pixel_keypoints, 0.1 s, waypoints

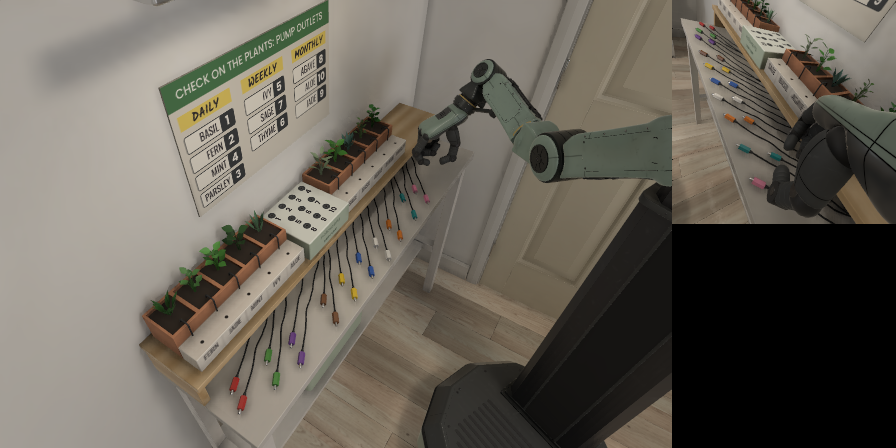R 274 -166 1213, 2 83 56, -99 7 -8, 13, tips 22 33 129, 23 79 131, 8 52 90, -13 48 80. Base. Camera 884, 0 -70 -72

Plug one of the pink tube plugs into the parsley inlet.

R598368525t500499499i500500499m500500500r500500500 B500500500
